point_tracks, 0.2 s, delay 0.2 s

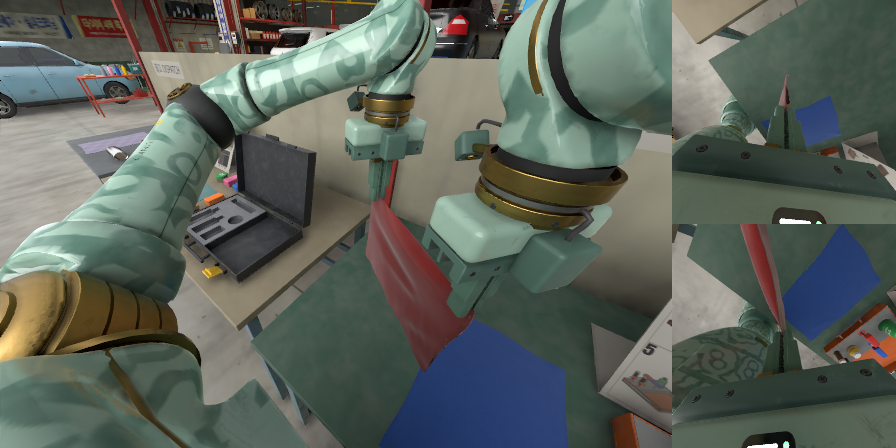R 133 80 231, 0 80 61, 97 -15 20, 3. L 73 -56 399, 1 79 61, 97 -14 18, 3. Base. Head 40 38. Camera 560, 0 -79 -62
0: (522.6, 201.0, 0.159)
1: (454.3, 302.7, 0.229)
2: (473.0, 297.9, 0.234)
10: (385.0, 119.4, 0.325)
11: (382.0, 190.9, 0.401)
12: (370.1, 192.5, 0.397)
base: (0.000, 0.000, 0.000)
head: (0.698, 0.663)

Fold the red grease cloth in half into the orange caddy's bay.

0: (524.4, 201.4, 0.159)
1: (454.6, 303.1, 0.229)
2: (474.6, 298.0, 0.234)
10: (386.1, 119.1, 0.325)
11: (383.2, 190.8, 0.401)
12: (370.4, 192.4, 0.396)
base: (0.009, -0.032, -0.121)
